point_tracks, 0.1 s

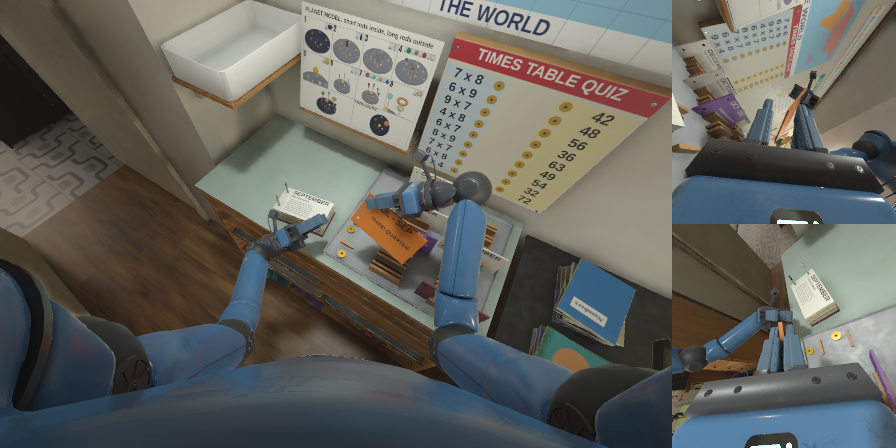R 91 -55 689, -83 7 56, 49 -40 77, 8. L -44 -12 783, 86 -45 -25, -27 2 -96, 32. Base. Camera 821, 0 -52 -85
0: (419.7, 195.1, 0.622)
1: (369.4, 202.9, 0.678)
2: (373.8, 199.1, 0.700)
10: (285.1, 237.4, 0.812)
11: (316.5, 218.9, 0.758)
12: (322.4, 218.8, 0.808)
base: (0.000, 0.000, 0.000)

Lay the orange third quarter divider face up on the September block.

0: (406.3, 184.3, 0.634)
1: (356.8, 190.4, 0.683)
2: (359.8, 188.8, 0.701)
10: (292.7, 231.6, 0.804)
11: (323.0, 218.8, 0.731)
12: (330.6, 215.7, 0.778)
